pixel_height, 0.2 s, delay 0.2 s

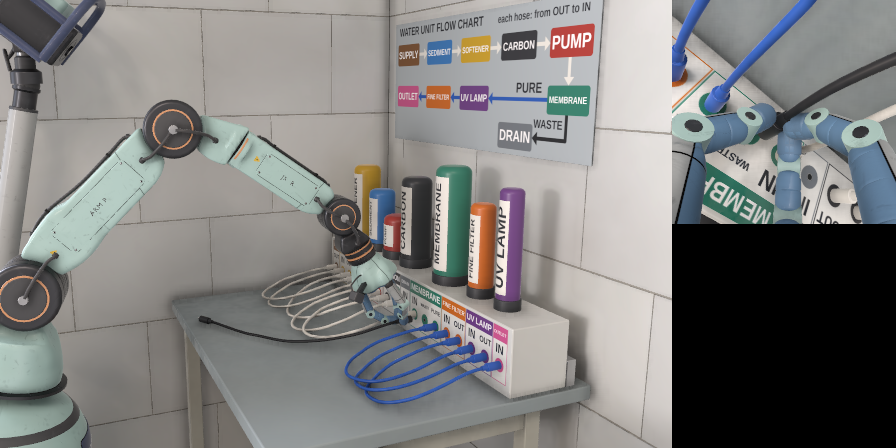R 124 463 1323, 48 87 10, -51 18 84, 5, tips 0 -15 145, 4 6 141, -5 8 143. Base. Camera 523, 0 20 98, 100 0 0

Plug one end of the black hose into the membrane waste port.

R406319055502506504511t500524486i480485482m523482479 B500500500
